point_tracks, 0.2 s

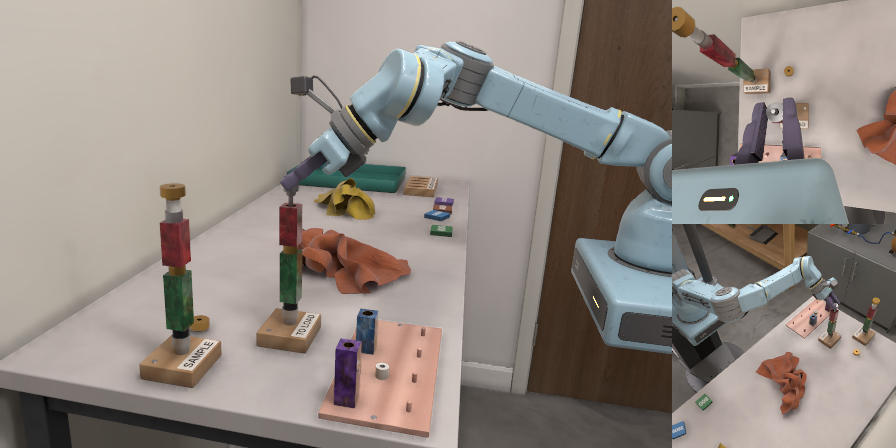R -58 -64 764, -78 58 24, 9 -28 96, 18. Base. Camera 399, 3 -96 -29
0: (361.4, 122.3, 0.735)
1: (290.4, 179.4, 0.745)
2: (294.8, 174.0, 0.782)
base: (0.000, 0.000, 0.000)

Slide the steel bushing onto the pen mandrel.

0: (361.1, 126.8, 0.737)
1: (291.4, 182.4, 0.756)
2: (293.7, 179.4, 0.775)
